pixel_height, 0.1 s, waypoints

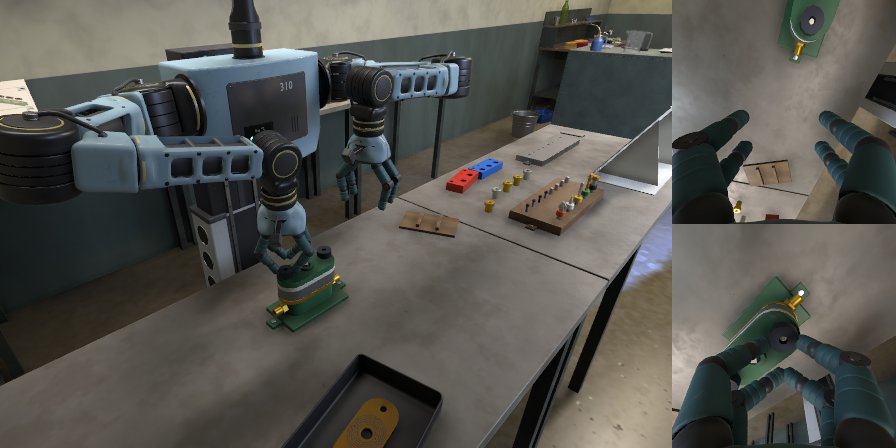R -101 438 637, -1 99 12, -100 -1 -1, 20, tips 18 -19 129, 19 18 130, -19 5 126, -19 -5 126. L 59 363 764, 1 100 0, -85 1 52, 69, tips 18 43 131, 19 -42 131, -19 -43 131, -19 42 131. Base. Camera 554, -1 49 87, 100 2 0

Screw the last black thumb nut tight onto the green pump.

R290261116499568500484t500528486i500459473m500473479r500528479 L366195190500501500501t500500500i500500500m500499500r500500500 B500500500
